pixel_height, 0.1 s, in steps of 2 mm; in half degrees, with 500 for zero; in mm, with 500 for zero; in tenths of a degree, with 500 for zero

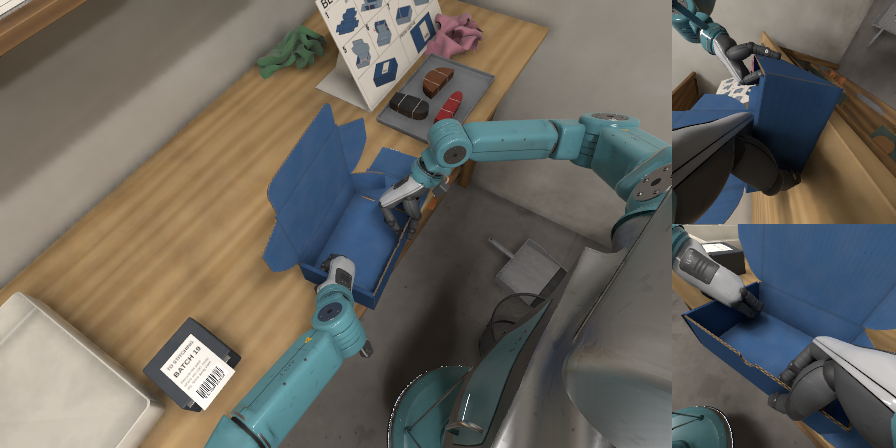R 80 747 396, 11 86 -50, -92 28 28, 0, tips 14 30 123, 20 44 123, 4 43 122. L -86 755 300, -50 82 28, -41 6 -91, 14, tips 14 -28 124, 21 -56 125, 5 -58 124. Base. Camera 1628, -7 87 49, 100 8 0

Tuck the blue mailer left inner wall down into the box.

R400233440500500501500t501511497i500493497m501494496 L324279435496500492507t501500500i500492501m499494501 B500500500
